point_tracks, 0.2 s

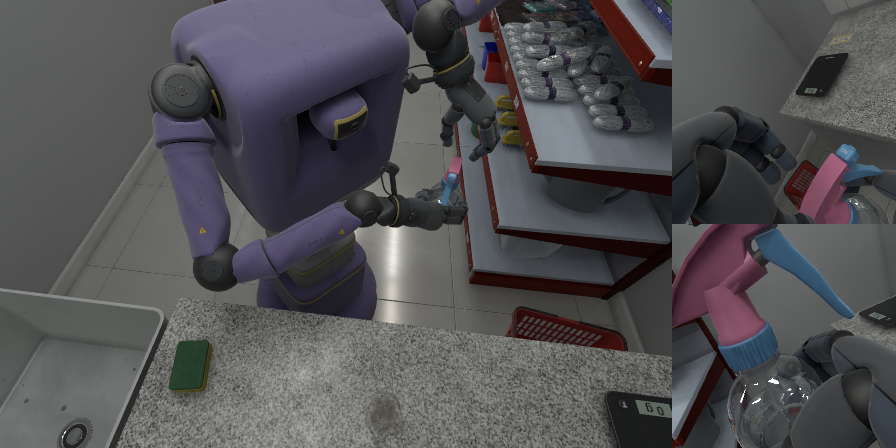R 231 -50 764, 55 -31 77, 79 47 -38, 58, tips 17 5 106, 26 79 107, 7 79 107. L 227 -141 640, 3 59 80, -82 -45 36, 37, tips 17 -14 105, 26 -67 106, 7 -67 106. Camera 774, -1 -59 -80
0: (422.1, 215.9, 0.671)
1: (426.2, 191.7, 0.779)
2: (459.5, 208.0, 0.749)
3: (0.017, 0.005, 0.106)
4: (0.026, 0.079, 0.107)
5: (0.007, 0.079, 0.107)
10: (481.8, 84.2, 0.544)
11: (446.8, 139.0, 0.651)
12: (476.8, 150.7, 0.630)
13: (0.017, -0.014, 0.105)
14: (0.026, -0.067, 0.106)
15: (0.007, -0.067, 0.106)

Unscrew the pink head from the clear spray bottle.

0: (429.1, 218.4, 0.667)
1: (428.0, 194.0, 0.776)
2: (456.5, 204.4, 0.756)
3: (0.020, 0.044, 0.098)
4: (0.026, 0.049, 0.100)
5: (0.007, 0.062, 0.105)
10: (482.3, 82.6, 0.542)
11: (450.4, 135.3, 0.653)
12: (473.9, 152.5, 0.624)
14: (0.026, -0.066, 0.106)
